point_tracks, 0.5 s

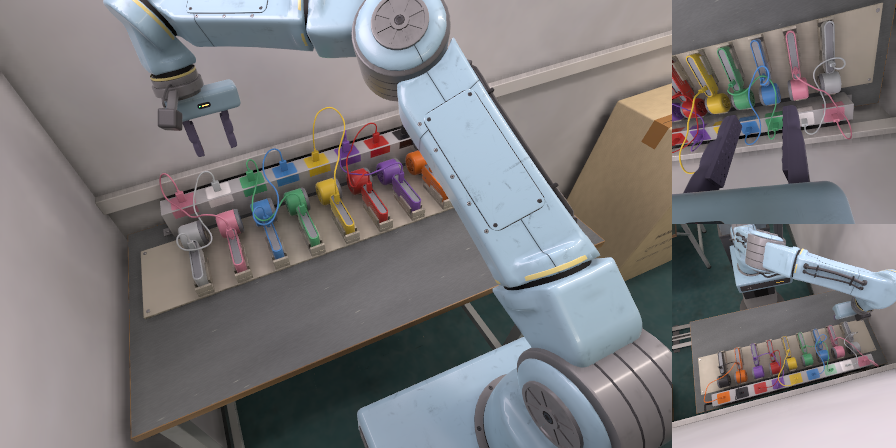R -214 -123 606, 13 77 63, -92 32 -20, 42. Base. Camera 640, -8 -67 -73
0: (171.4, 69.4, 0.531)
1: (220.4, 140.8, 0.612)
2: (182.1, 151.5, 0.600)
base: (0.000, 0.000, 0.000)

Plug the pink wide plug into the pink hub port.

0: (171.5, 70.0, 0.532)
1: (221.3, 140.8, 0.613)
2: (181.7, 152.1, 0.600)
